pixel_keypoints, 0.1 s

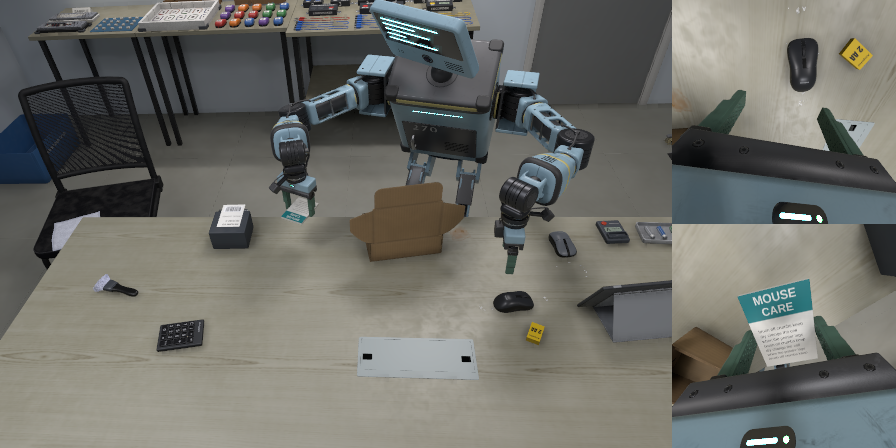R -112 -48 1605, 6 74 67, -88 -28 39, 75. L 467 87 1393, 9 77 64, -18 64 -75, 95. Base. Camera 1169, -6 -75 -66

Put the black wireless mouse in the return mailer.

R459429500475481501452470499 L680525507679596507668550508 B500500500
